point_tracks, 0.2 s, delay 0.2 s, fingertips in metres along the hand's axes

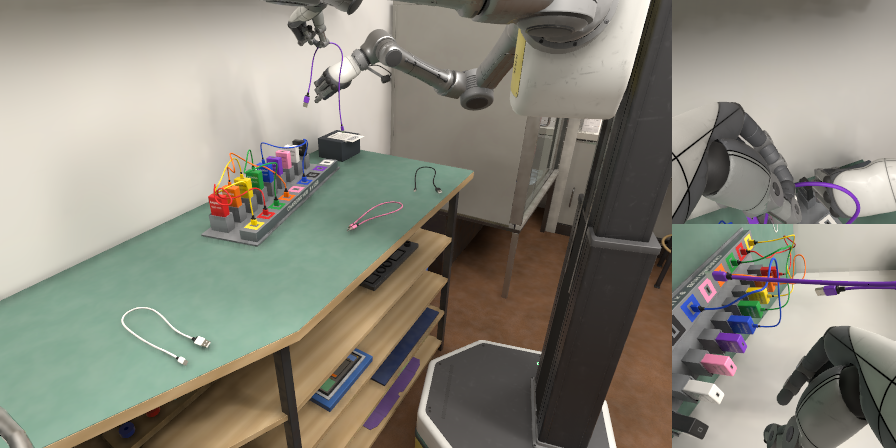R -43 -391 1343, -58 37 72, -60 41 -69, 11, tips 15 31 134, 16 70 136, 7 47 80, -11 43 71. L -46 -471 1147, 31 55 77, 79 30 -53, 0, tips 19 -46 123, 20 -55 124, 7 -49 68, -11 -47 60. Base. Camera 1373, -4 -88 -48
0: (344.2, 73.0, 1.256)
1: (324.2, 96.0, 1.354)
2: (317.9, 98.1, 1.332)
3 thumb: (0.015, 0.031, 0.134)
4 index: (0.016, 0.070, 0.136)
5 middle: (0.007, 0.047, 0.080)
6 ring: (-0.011, 0.043, 0.071)
10: (300.8, 2.8, 1.055)
11: (320.5, 45.9, 1.142)
12: (314.7, 45.3, 1.153)
13 thumb: (0.019, -0.046, 0.123)
14 index: (0.020, -0.055, 0.124)
15 middle: (0.007, -0.049, 0.068)
16 ring: (-0.011, -0.047, 0.060)
base: (0.000, 0.000, 0.000)

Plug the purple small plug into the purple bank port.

0: (343.3, 73.4, 1.253)
1: (323.3, 96.4, 1.350)
2: (317.0, 98.5, 1.329)
3 thumb: (0.016, 0.031, 0.134)
4 index: (0.016, 0.070, 0.135)
10: (271.1, 13.7, 1.072)
11: (292.9, 53.6, 1.164)
12: (286.9, 53.2, 1.174)
13 thumb: (0.024, -0.079, 0.103)
14 index: (0.027, -0.027, 0.100)
15 middle: (0.007, -0.048, 0.067)
